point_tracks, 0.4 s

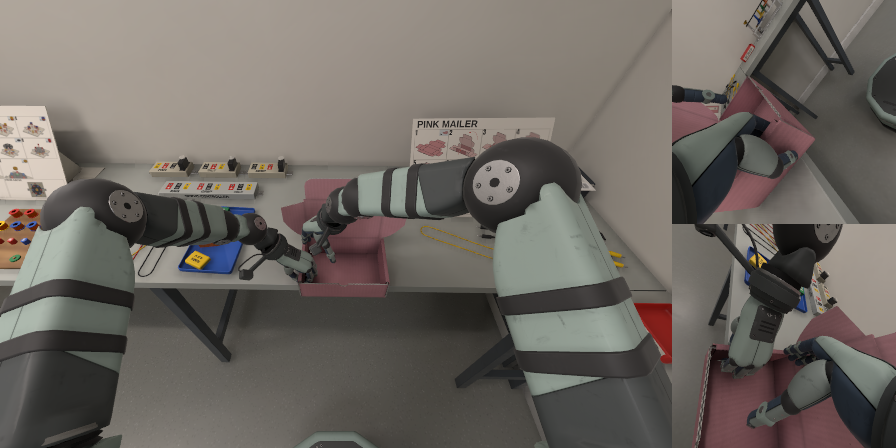R -43 62 676, 10 74 66, -70 -42 58, 81, tips 13 -10 103, 18 89 104, 3 89 106, -10 90 102. L -90 145 710, 0 68 73, -100 -6 5, 3, tips 13 -35 102, 17 -51 104, 3 -51 104, -10 -50 101. Base. Head 0 47. Camera 1446, 0 -68 -73
0: (309.9, 210.5, 0.597)
1: (331.9, 258.4, 0.647)
2: (304.7, 238.9, 0.705)
3: (0.013, -0.010, 0.103)
4: (0.018, 0.089, 0.104)
5: (0.003, 0.089, 0.106)
6: (-0.010, 0.090, 0.102)
10: (295.4, 251.1, 0.623)
11: (295.8, 279.0, 0.711)
12: (304.7, 279.6, 0.710)
13: (0.013, -0.035, 0.102)
14: (0.017, -0.051, 0.104)
15: (0.003, -0.051, 0.104)
16: (-0.010, -0.050, 0.101)
base: (0.000, 0.000, 0.000)
head: (-0.001, 0.821)

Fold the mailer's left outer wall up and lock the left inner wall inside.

0: (309.9, 210.5, 0.597)
1: (331.8, 258.4, 0.647)
2: (304.7, 239.0, 0.706)
3: (0.013, -0.010, 0.104)
5: (0.004, 0.089, 0.105)
10: (295.3, 251.5, 0.624)
11: (296.3, 279.3, 0.712)
12: (304.0, 279.9, 0.711)
13: (0.018, -0.064, 0.085)
14: (0.017, -0.031, 0.094)
15: (0.004, -0.041, 0.100)
16: (-0.010, -0.045, 0.099)
